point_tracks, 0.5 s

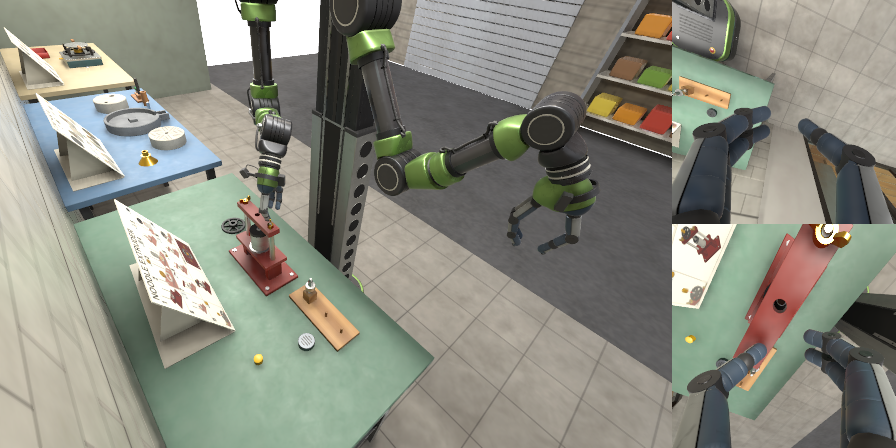R -196 -40 938, -9 75 66, 19 -63 75, 41, tips 0 -28 145, 12 30 146, -12 30 147. L 385 34 616, -8 75 65, 84 41 -36, 30, tips 0 24 146, 12 -23 147, -12 -23 147. Base. Camera 856, 9 -75 -65
0: (267.7, 175.9, 0.859)
1: (266.0, 216.0, 0.915)
2: (273.0, 203.8, 0.961)
3: (0.000, -0.028, 0.145)
4: (0.012, 0.030, 0.146)
5: (-0.012, 0.030, 0.147)
10: (564.5, 190.1, 0.538)
11: (544.0, 245.7, 0.607)
12: (516.9, 234.8, 0.625)
13: (0.000, 0.024, 0.146)
14: (0.012, -0.023, 0.147)
15: (-0.012, -0.023, 0.147)
base: (0.000, 0.000, 0.000)

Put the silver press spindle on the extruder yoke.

0: (266.1, 171.3, 0.847)
1: (264.7, 212.5, 0.902)
2: (271.8, 199.8, 0.949)
3: (0.000, -0.031, 0.146)
5: (-0.012, 0.031, 0.146)
10: (564.9, 189.8, 0.539)
11: (544.3, 245.4, 0.608)
12: (517.3, 234.5, 0.626)
13: (0.000, 0.025, 0.146)
14: (0.012, -0.023, 0.146)
15: (-0.012, -0.023, 0.146)
base: (0.000, 0.000, 0.001)
